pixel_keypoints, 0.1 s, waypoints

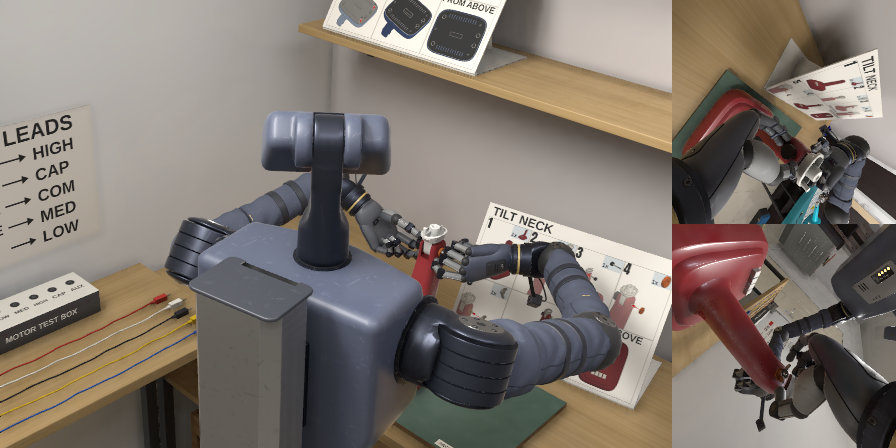R 211 56 1746, -71 -37 60, -70 42 -58, 27, tips 16 18 106, 17 76 108, 7 43 74, -10 40 66, -21 39 60. L 167 36 1784, 72 35 -60, -24 -68 -69, 32, tips 15 -23 124, 24 -70 125, 7 -70 125, -10 -40 66, -22 -39 59. Base. Camera 1110, 5 -88 -47

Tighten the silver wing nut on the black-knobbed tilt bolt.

R653576499610531497598550503t500502500i500498500m500500500r500500499l500500500 L538493500581511503582537497t500498500i500502500m500502500r500500500l500500500 B500500501
